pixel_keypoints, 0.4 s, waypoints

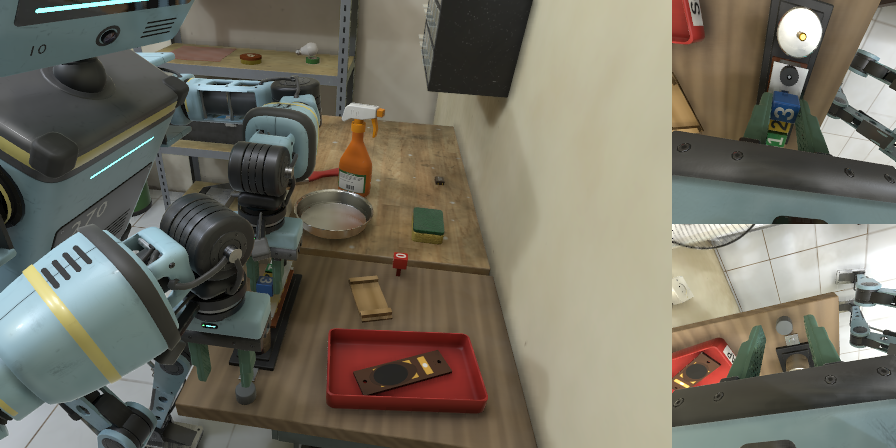R -139 186 551, -5 84 54, -99 -11 8, 44. L -114 98 717, -5 84 55, -99 -11 8, 26. Base. Camera 563, 4 -84 -55

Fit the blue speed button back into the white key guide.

R380613500 L427504508418592507443596507
